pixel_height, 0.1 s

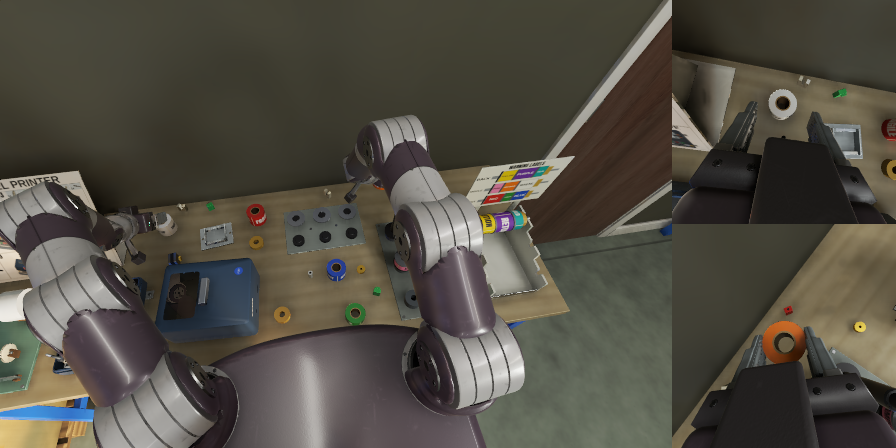R 141 758 648, 39 75 53, 81 -1 -59, 54. L -539 785 509, -11 75 65, 99 0 16, 71. Base. Camera 906, 0 85 53, 100 0 0

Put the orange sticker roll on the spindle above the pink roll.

R386171195499501499495 L148218121 B500500500
